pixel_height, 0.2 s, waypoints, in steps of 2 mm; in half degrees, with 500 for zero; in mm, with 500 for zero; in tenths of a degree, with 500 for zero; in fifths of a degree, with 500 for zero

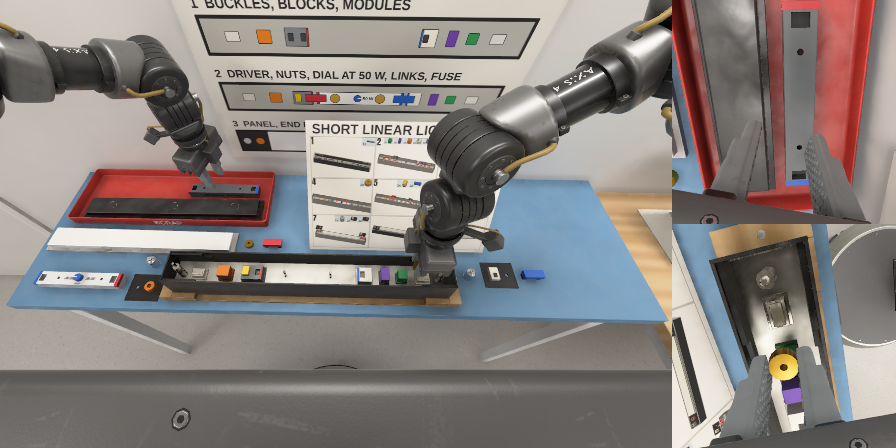R 164 530 244, 0 100 0, -2 0 -100, 21. L -302 552 492, 0 100 5, 27 -5 96, 34. Base. Head 0 57. Camera 1495, 0 84 54, 100 0 0

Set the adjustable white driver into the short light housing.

R418264483500500500491 L200173492496540502511 B500500500
